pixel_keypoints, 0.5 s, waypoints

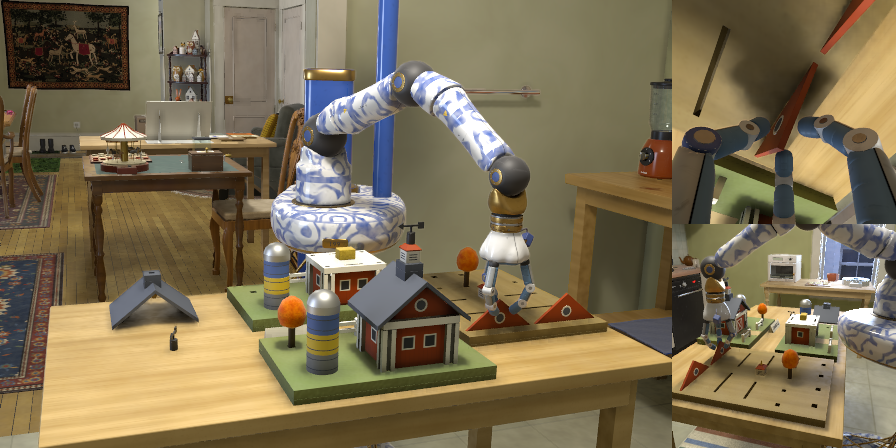R 317 156 1427, -2 98 21, 33 20 -92, 30, tips 0 -23 147, 20 12 147, -20 12 147. Base. Camera 488, 2 -98 -21

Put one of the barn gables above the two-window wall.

R667529500660617490666622510t500517499i483490498m517490498 B500500500
